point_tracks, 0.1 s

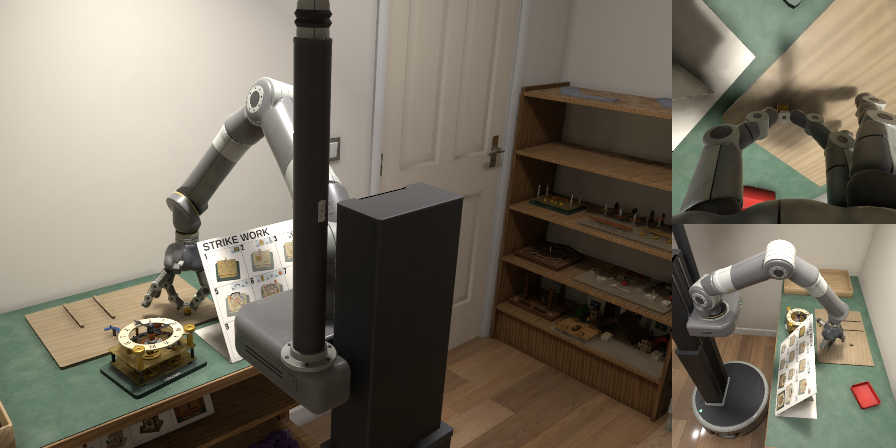R -401 207 1689, -9 93 35, -99 -12 7, 15, tips 0 -20 176, 30 100 174, 0 18 178, -30 95 176. Base. Camera 842, 3 -94 -35
0: (186.0, 259.3, 1.647)
1: (192.2, 300.8, 1.688)
2: (179.5, 299.2, 1.690)
3: (0.000, -0.020, 0.176)
4: (0.030, 0.100, 0.174)
5: (0.000, 0.018, 0.178)
6: (-0.030, 0.095, 0.176)
base: (0.000, 0.000, 0.000)

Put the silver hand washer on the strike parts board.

0: (186.3, 262.7, 1.649)
1: (189.7, 303.7, 1.691)
2: (182.4, 302.8, 1.692)
3: (0.000, -0.014, 0.174)
4: (0.030, 0.100, 0.175)
5: (0.000, 0.010, 0.175)
